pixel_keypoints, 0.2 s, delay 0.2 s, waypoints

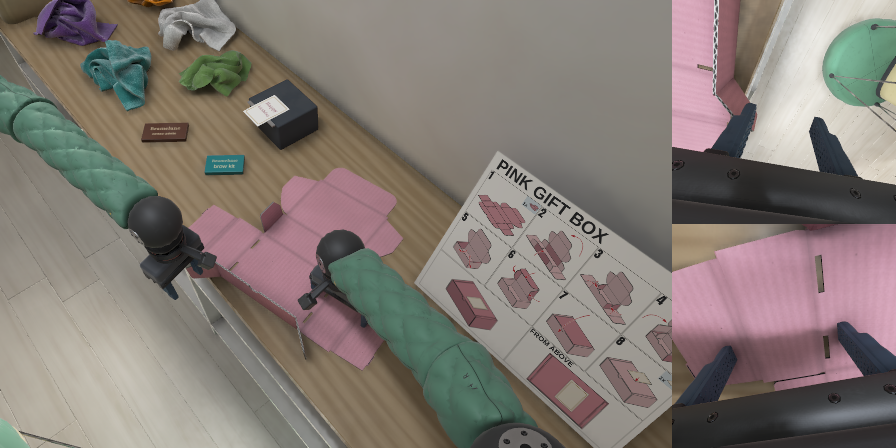R 11 172 1129, 1 57 82, -82 -47 33, 110. L -304 115 1085, 1 57 82, -58 67 -46, 59. Base. Camera 1037, 0 -58 -82

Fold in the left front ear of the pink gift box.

R504585509530652507477602508 L336526547338591546364550543 B500500500
